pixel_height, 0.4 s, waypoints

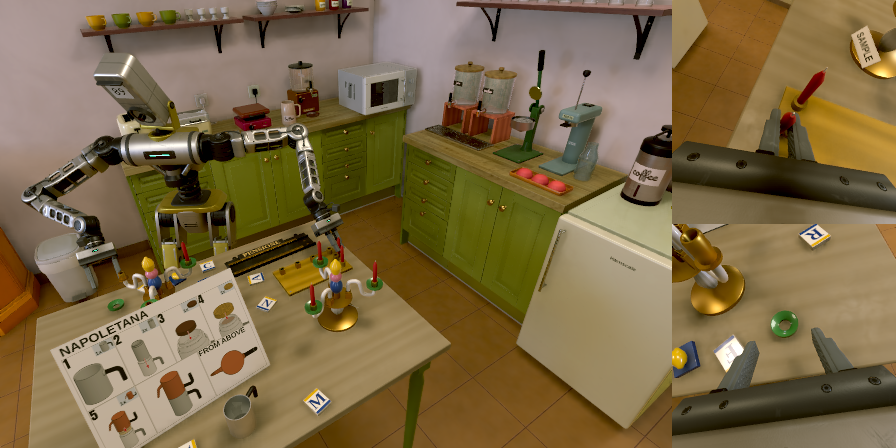R -803 839 965, 37 72 -59, -84 0 -54, 68. L -16 855 1141, 45 72 -53, -77 0 -64, 11. Base. Camera 914, -2 55 84, 100 3 0

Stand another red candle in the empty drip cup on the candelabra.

R110289051 L337238102500500500489 B500500500
